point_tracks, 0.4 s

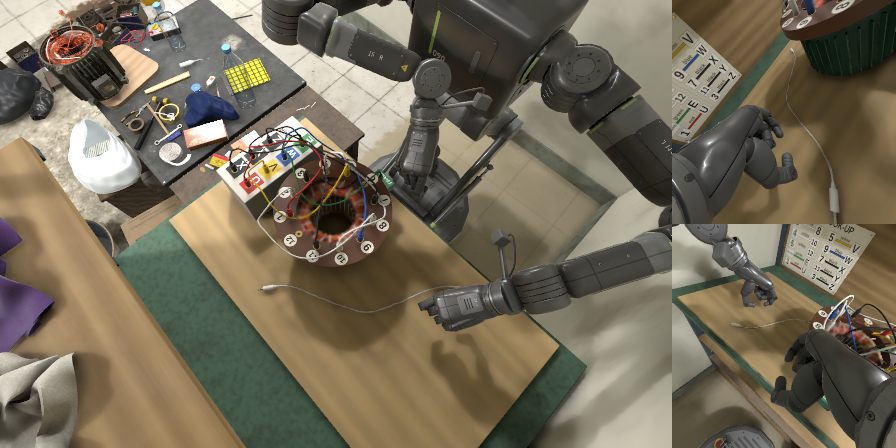R 206 -90 759, 32 49 81, -47 83 -31, 14, tips 18 27 107, 17 67 108, 6 43 74, -10 40 66, -22 39 60. L 227 174 740, -3 31 95, 98 -19 9, 15, tips 18 -26 107, 17 -68 108, 7 -43 74, -10 -40 66, -21 -39 60. Base. Camera 832, -2 -37 -93
0: (420.7, 147.0, 0.662)
1: (430.0, 177.1, 0.765)
2: (424.2, 189.0, 0.754)
3: (0.018, 0.027, 0.107)
4: (0.017, 0.067, 0.108)
5: (0.006, 0.043, 0.074)
6: (-0.010, 0.040, 0.066)
7: (-0.022, 0.039, 0.060)
10: (459.9, 296.9, 0.626)
11: (446.7, 301.2, 0.742)
12: (431.6, 304.6, 0.738)
13: (0.018, -0.026, 0.107)
14: (0.017, -0.068, 0.108)
15: (0.007, -0.043, 0.074)
16: (-0.010, -0.040, 0.066)
17: (-0.021, -0.039, 0.060)
base: (0.000, 0.000, 0.000)

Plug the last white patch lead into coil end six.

0: (420.6, 147.1, 0.663)
1: (429.9, 177.2, 0.765)
2: (424.1, 189.2, 0.754)
7: (-0.021, 0.039, 0.060)
10: (448.0, 301.7, 0.622)
11: (438.6, 308.5, 0.735)
12: (422.5, 307.0, 0.736)
14: (0.018, -0.068, 0.108)
15: (0.007, -0.044, 0.074)
17: (-0.022, -0.039, 0.059)
